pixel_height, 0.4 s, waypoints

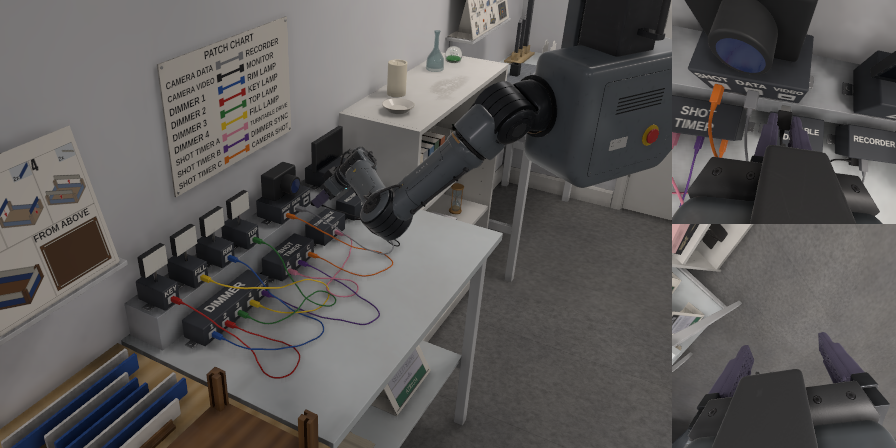R 807 950 2075, 0 100 0, 88 0 47, 94. L -49 989 1803, -55 76 35, 53 0 85, 20. Base. Camera 1126, 0 51 86, 100 0 0

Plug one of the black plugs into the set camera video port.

R585148176 L318199137500499500480 B500500500
